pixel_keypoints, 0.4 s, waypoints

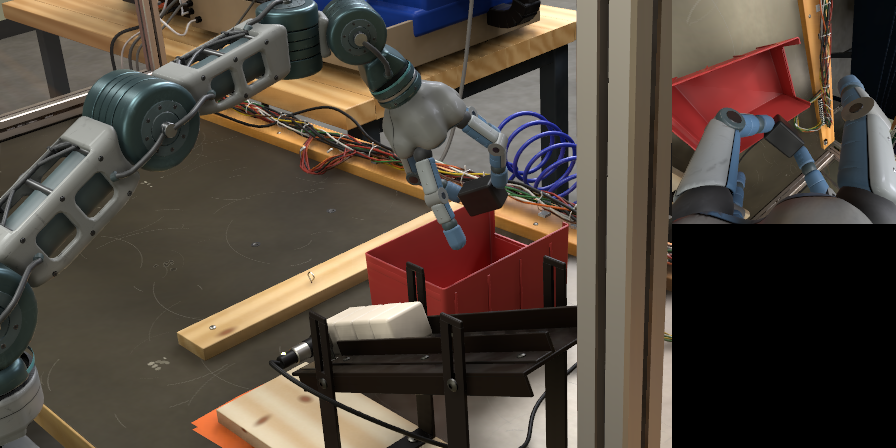R 176 -51 1420, 60 67 43, 74 -25 -63, 44, tips 0 -31 157, 99 0 155, 0 32 157, -99 0 155. Camera 793, -9 -90 -43

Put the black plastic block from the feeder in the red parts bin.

R590355519629454518658442523t500513495i500500500m500476490r500500500
